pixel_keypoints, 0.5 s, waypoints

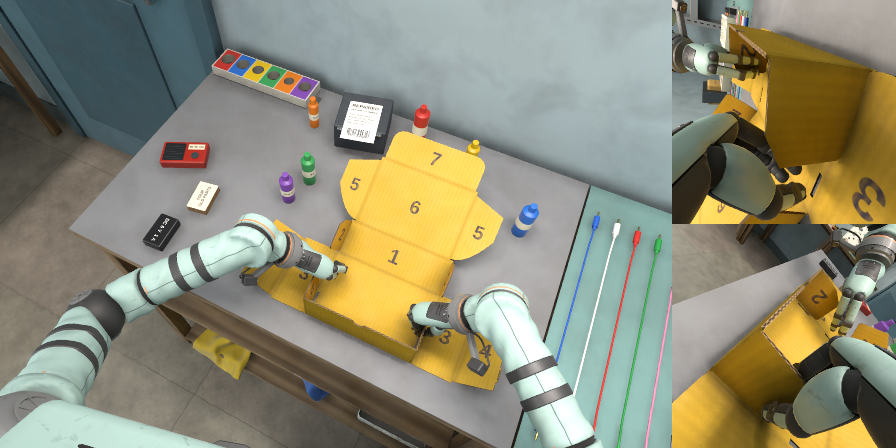R 159 197 901, 0 51 86, -90 -38 23, 0, tips 13 32 104, 19 41 105, 2 43 105. L -15 82 964, 24 3 97, -90 -38 24, 9, tips 12 -30 103, 18 -49 106, 4 -53 105. Base. Camera 903, -1 -51 -86

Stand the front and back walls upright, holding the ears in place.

R595623503589662503579655503t503523490i497484492m502493495 L484517484482538485503551480t501510502i499491500m500494500 B500500500
